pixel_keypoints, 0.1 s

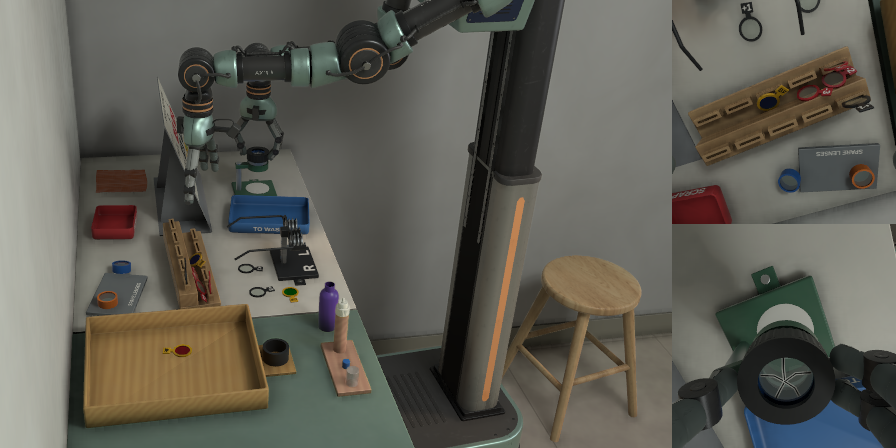R -195 -182 2198, -6 86 50, 99 10 -5, 53, tips 0 -35 145, 12 35 147, -12 34 147. L -276 -89 1789, -5 87 50, -15 48 -86, 126, tips 0 75 145, 12 -74 147, -12 -74 147. Base. Camera 1065, 6 -87 -50

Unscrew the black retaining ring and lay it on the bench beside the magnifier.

R422323501407384506435395495t500498500i500502500m500502500 L362352500 B500500500
